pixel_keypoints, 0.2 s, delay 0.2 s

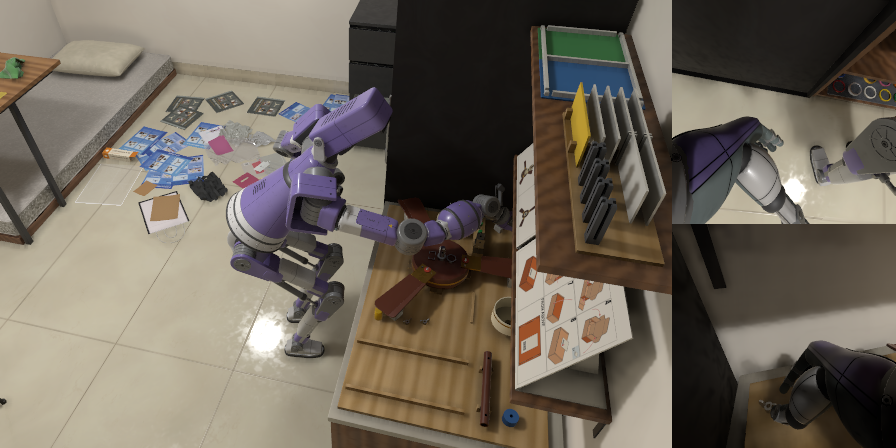R 663 16 1876, 41 22 89, 76 45 -46, 9, tips 15 29 125, 15 63 125, 6 44 75, -10 40 66. L -36 -6 2471, -58 81 5, -66 -43 -62, 96, tips 15 12 123, 21 -106 124, 4 -106 125, -13 -107 122. Base. Camera 2181, -1 -71 -71

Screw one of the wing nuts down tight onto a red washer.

R682494505681501506690509503t499500500i500501500m500500499r500500499 L506465500
